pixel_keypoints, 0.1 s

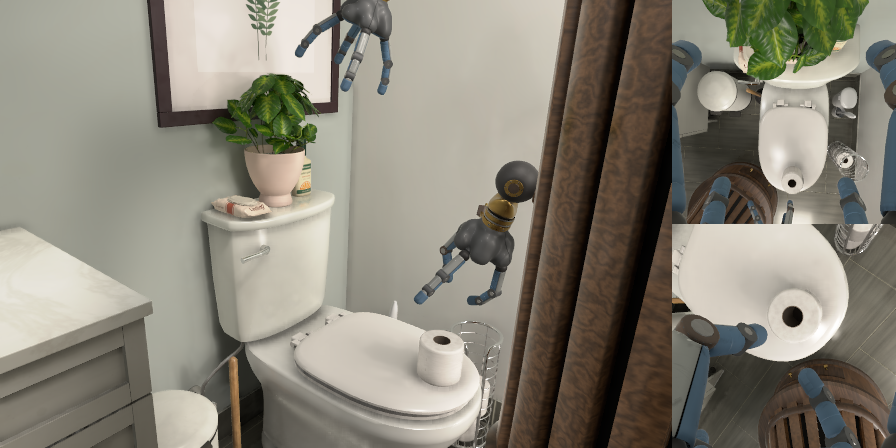R 283 142 1100, -25 79 56, 57 58 -58, 53, tips 0 -37 179, 146 0 158, 0 36 179, -146 0 158. L 16 -373 1177, -42 77 48, -7 -55 83, 195, tips 0 110 179, 110 0 179, 0 -109 179, -110 0 179. Camera 1167, 2 -95 -31

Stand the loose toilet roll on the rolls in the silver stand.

R645537503611581504636615501t500500500i501500499m500500500r499500499 L528205503t500499501i500500500m500500500r500500500
